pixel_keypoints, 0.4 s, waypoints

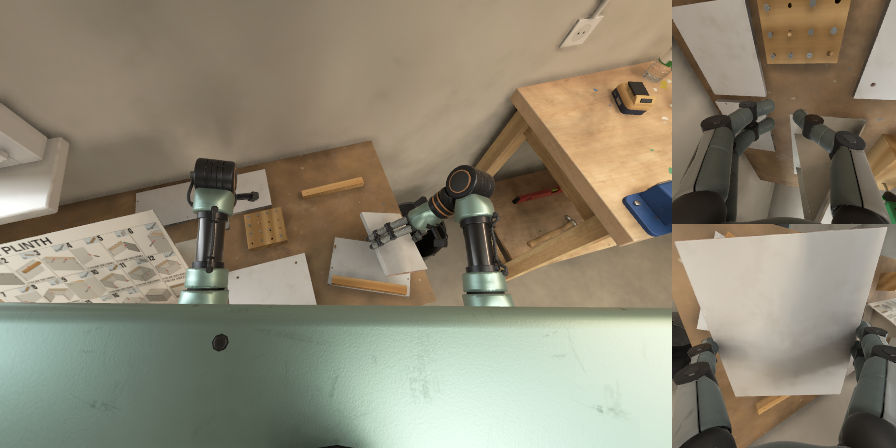R 154 43 729, -51 52 68, -80 0 -60, 126, tips 0 -81 142, 12 81 142, -12 81 143. L -301 -29 765, -28 27 92, 12 96 -25, 19, tips 0 19 146, 12 -18 146, -12 -18 146. Base. Camera 830, 0 -42 -91

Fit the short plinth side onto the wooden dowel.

R590479498566523484532501474t500540509i500467509m500470509 L386460500390495498390471501t500501499i500500500m500500500 B500500500
